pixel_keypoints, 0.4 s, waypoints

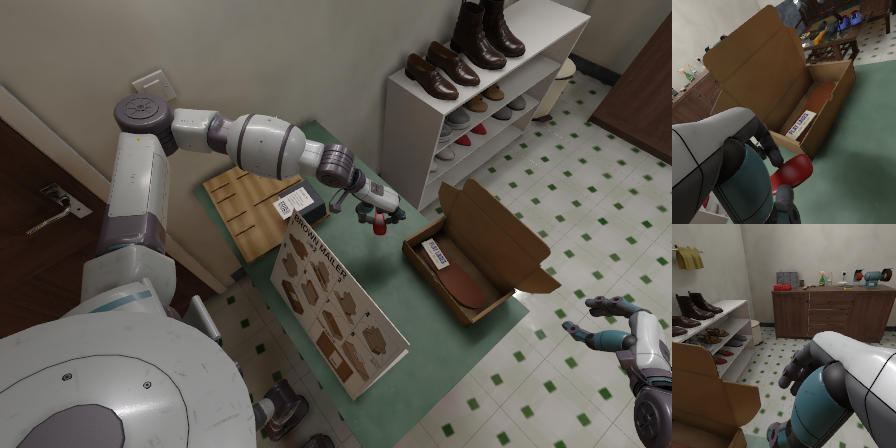R 519 195 662, -18 -2 98, 83 -53 14, 50, tips 21 23 153, 30 93 154, 6 93 154. L 129 -7 934, 8 51 85, -100 0 9, 16, tips 25 -33 133, 26 -82 135, 8 -56 81. Base. Camera 1735, -7 -50 -86

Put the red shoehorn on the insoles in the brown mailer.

R812670500735651501756624500t500500500i500499500m500500499 L598509436586540443596540444t500499499i501504499m500500500 B500500500
